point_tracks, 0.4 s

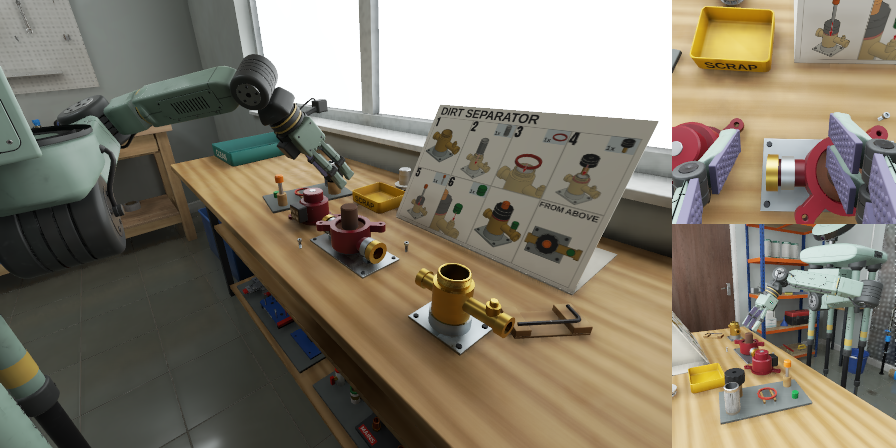R -7 -112 730, 54 53 65, 58 32 -75, 65. Base. Camera 390, -7 -89 -45
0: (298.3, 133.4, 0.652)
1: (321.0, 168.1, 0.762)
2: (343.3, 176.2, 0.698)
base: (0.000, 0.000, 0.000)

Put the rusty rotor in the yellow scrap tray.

0: (313.5, 155.6, 0.606)
1: (334.7, 190.2, 0.713)
2: (357.8, 199.6, 0.658)
